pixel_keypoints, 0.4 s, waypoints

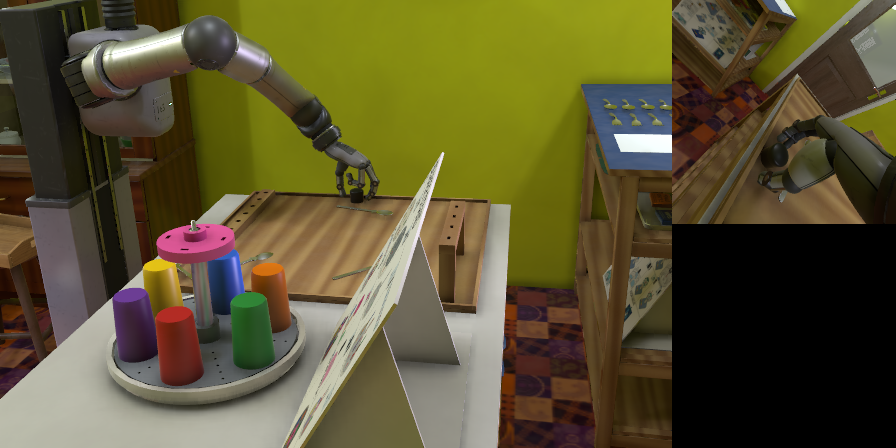R 42 -65 1558, 5 93 36, 94 8 -33, 45, tips 13 10 105, 20 68 105, 5 68 105, -9 34 55. Base. Camera 1336, -4 -93 -37

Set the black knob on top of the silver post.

R517369500507451498531454502t500508500i500492500m500492500r500500500 B500500500
